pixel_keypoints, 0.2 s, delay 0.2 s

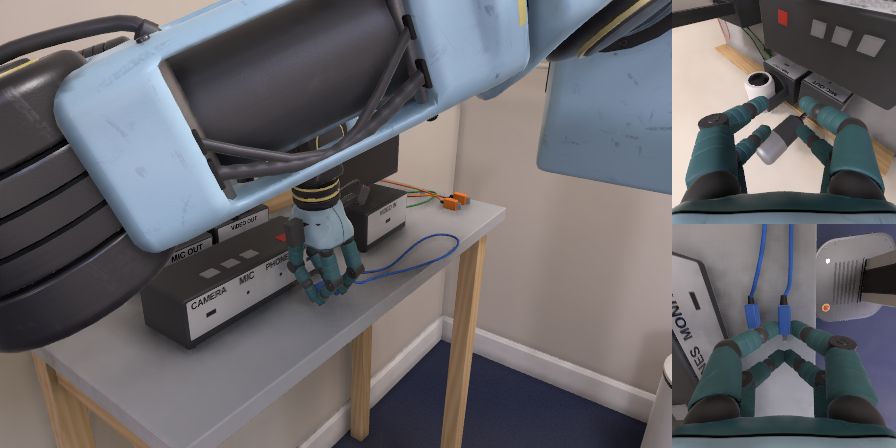R -13 88 742, 8 88 47, 73 28 -63, 6, tips 19 -10 130, 19 12 131, -19 5 130, -19 -5 130. L -189 -62 694, 7 28 96, -44 87 -23, 31, tips 19 23 131, 19 -23 131, -19 -23 131, -19 23 131. Base. Camera 417, 0 -92 -40

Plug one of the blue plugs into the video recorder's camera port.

R472405545468530511473537509t500521488i500467479m500471479r500528479 L316364500342453500363399501t500499500i500500500m500500500r500500500 B500500500
